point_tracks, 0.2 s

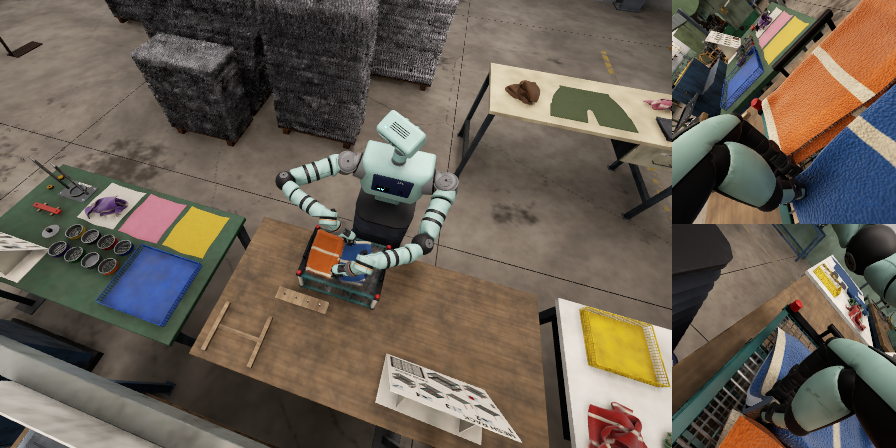R 59 86 1294, -2 53 85, 95 27 -14, 2, tips 13 27 105, 17 41 105, 3 43 104. L 10 225 1204, -3 53 85, 99 12 -5, 0, tips 11 -27 105, 18 -40 105, 2 -39 106. Base. Camera 2125, 2 -53 -85
0: (349.1, 228.0, 1.192)
1: (345.2, 240.4, 1.295)
2: (349.7, 241.7, 1.292)
3: (0.013, 0.027, 0.105)
4: (0.017, 0.041, 0.105)
5: (0.003, 0.043, 0.104)
10: (338.3, 263.0, 1.102)
11: (339.5, 274.3, 1.204)
12: (335.0, 273.7, 1.205)
13: (0.011, -0.027, 0.105)
14: (0.018, -0.040, 0.105)
15: (0.002, -0.039, 0.106)
base: (0.000, 0.000, 0.000)

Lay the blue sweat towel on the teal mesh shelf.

0: (349.5, 228.3, 1.193)
1: (345.8, 240.7, 1.296)
2: (349.8, 241.9, 1.293)
3: (0.015, 0.051, 0.095)
4: (0.016, 0.026, 0.098)
5: (0.004, 0.038, 0.102)
10: (338.6, 263.0, 1.103)
11: (339.8, 274.3, 1.204)
12: (335.3, 273.7, 1.205)
13: (0.015, -0.051, 0.096)
14: (0.016, -0.025, 0.098)
15: (0.004, -0.032, 0.102)
